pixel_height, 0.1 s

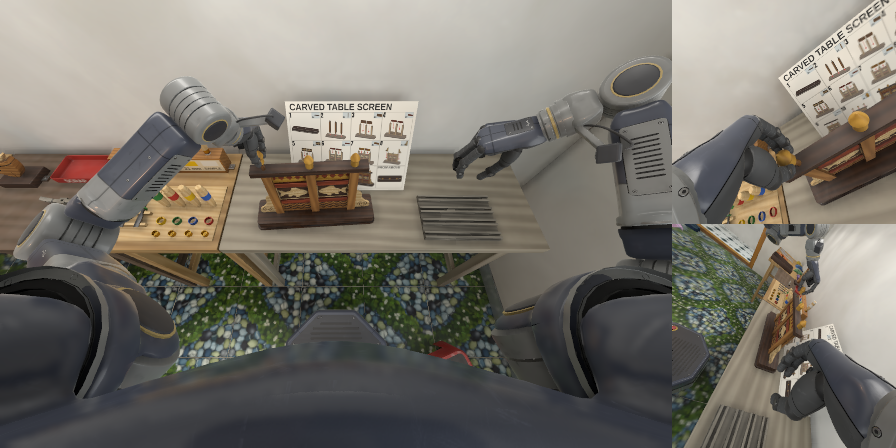R 310 399 341, -9 100 1, -98 -9 17, 33, tips 14 23 124, 23 71 125, 6 71 125, -10 40 66, -21 39 60. L -194 418 409, 0 100 0, 7 0 -100, 13, tips 14 -31 125, 24 -59 125, 6 -61 125, -10 -42 56, -22 -42 51. Base. Head 0 62. Camera 707, 0 88 47, 100 0 0

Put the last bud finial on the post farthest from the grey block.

R471172308500500500499t500500500i500500500m500500499r500500500l500500500 L258157286500500500487t502485495i498510496m500506498r500500500l500500500 B500500500
